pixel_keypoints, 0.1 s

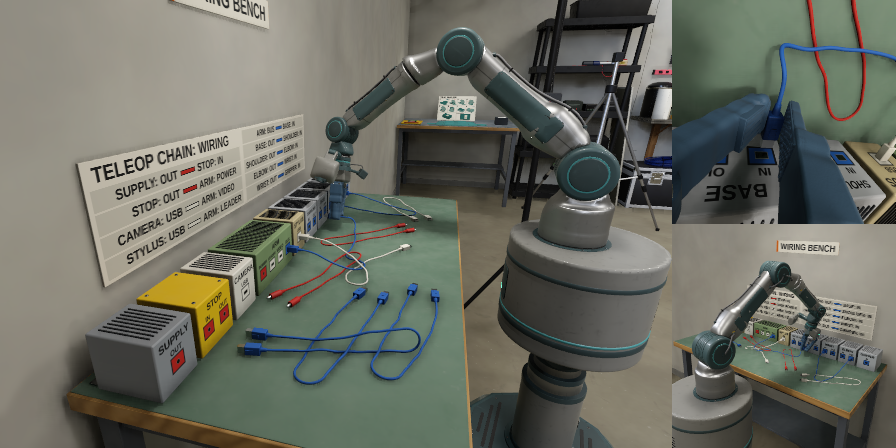R -2 -25 1180, -8 99 8, -25 6 -97, 15. Base. Camera 1239, 0 -94 -34

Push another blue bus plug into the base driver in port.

R501426500499486494497486507 B500500500
